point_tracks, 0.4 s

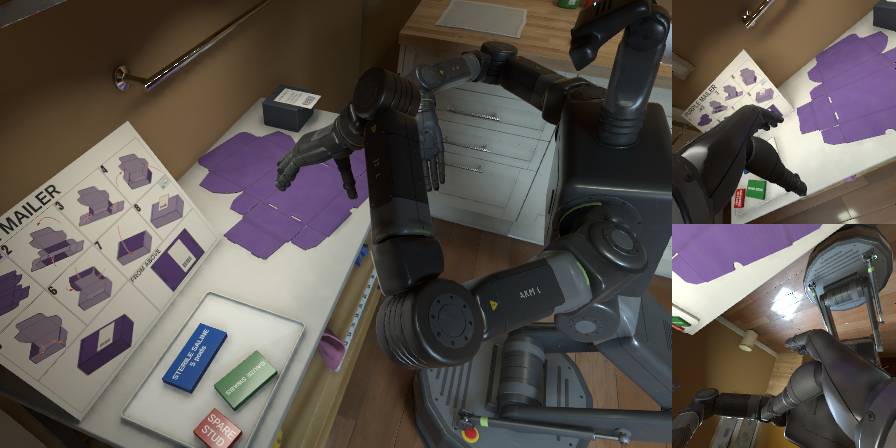R 185 -128 949, -5 59 -80, 14 80 58, 96, tips 15 -12 123, 21 106 124, 4 106 125, -13 107 122, -28 104 102. L -27 -68 777, -2 71 70, 94 25 -24, 96, tips 15 12 123, 21 -106 124, 4 -106 125, -13 -107 122, -28 -104 102. Base. Camera 1539, 2 -71 -70
0: (416.2, 138.1, 1.045)
1: (421.2, 138.2, 0.915)
2: (422.5, 186.1, 0.983)
3: (0.015, -0.012, 0.123)
4: (0.021, 0.106, 0.124)
5: (0.004, 0.106, 0.125)
6: (-0.013, 0.107, 0.122)
7: (-0.028, 0.104, 0.102)
10: (318.7, 124.5, 0.693)
11: (350.8, 192.0, 0.763)
12: (289.0, 176.4, 0.791)
13: (0.015, 0.012, 0.123)
14: (0.021, -0.106, 0.124)
15: (0.004, -0.106, 0.125)
16: (-0.013, -0.107, 0.122)
17: (-0.028, -0.104, 0.102)
base: (0.000, 0.000, 0.000)

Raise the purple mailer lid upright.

0: (411.4, 130.8, 1.030)
1: (372.3, 104.3, 0.948)
2: (389.7, 155.0, 0.935)
10: (319.0, 124.3, 0.693)
11: (351.1, 191.9, 0.763)
12: (289.2, 176.3, 0.791)
